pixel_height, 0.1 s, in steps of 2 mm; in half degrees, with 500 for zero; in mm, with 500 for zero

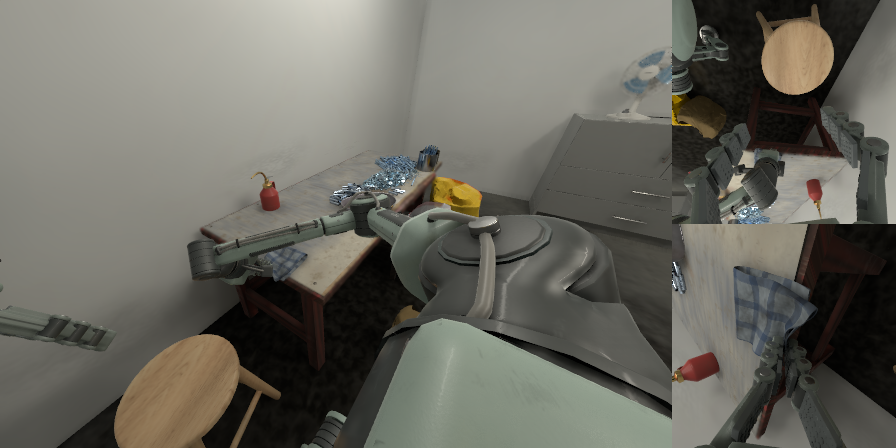R -206 455 480, 16 72 68, -42 67 -62, 4. L -349 277 168, 5 94 34, -99 0 14, 90. Camera 1022, 0 54 84, 100 0 0

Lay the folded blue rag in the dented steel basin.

R264258297500500500496 L066333372
